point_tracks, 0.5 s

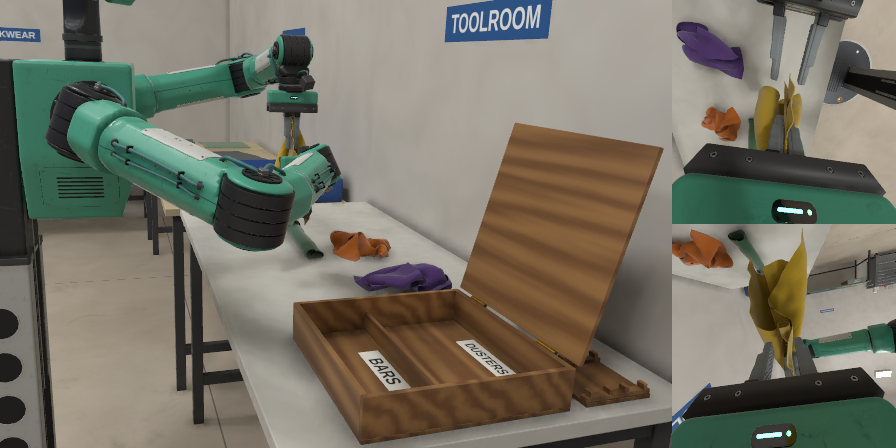R -86 -126 1451, -25 -7 97, -97 3 -25, 31. L -104 -187 1498, -4 97 24, -97 3 -25, 3. Base. Camera 1378, 4 -97 -24
0: (308.1, 166.6, 1.335)
1: (307.9, 167.1, 1.457)
2: (285.7, 167.4, 1.444)
10: (291.4, 90.2, 1.470)
11: (285.4, 142.7, 1.495)
12: (295.3, 142.7, 1.501)
base: (0.000, 0.000, 0.000)

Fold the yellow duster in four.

0: (304.3, 166.1, 1.365)
1: (303.7, 166.6, 1.487)
2: (283.3, 166.9, 1.475)
10: (291.3, 90.1, 1.470)
11: (284.8, 142.6, 1.495)
12: (295.6, 142.7, 1.502)
